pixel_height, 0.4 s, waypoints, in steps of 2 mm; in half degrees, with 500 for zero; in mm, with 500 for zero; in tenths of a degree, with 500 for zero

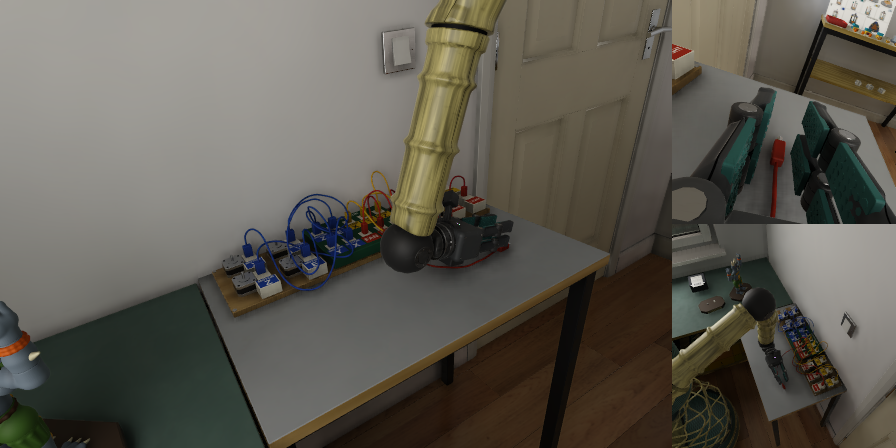R 266 404 687, 82 24 52, 54 0 -84, 26. Base. Camera 1174, -5 46 89, 99 11 0

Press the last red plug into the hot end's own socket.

R495231383500500500500 B500500500
